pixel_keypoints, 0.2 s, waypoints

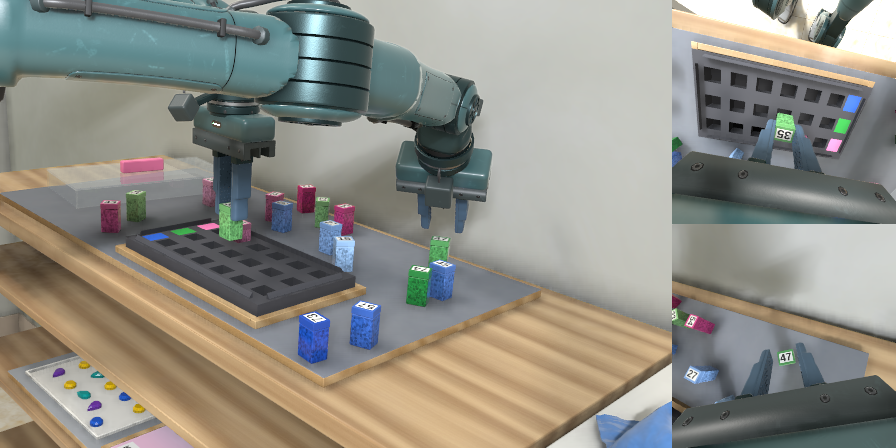R 142 -6 1003, 10 62 78, 96 13 -23, 34. L -131 -21 948, -6 96 29, -67 -25 70, 24. Base. Camera 358, 6 -96 -29

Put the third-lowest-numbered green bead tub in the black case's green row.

R605398500 L397348503387484500403494507 B500500500
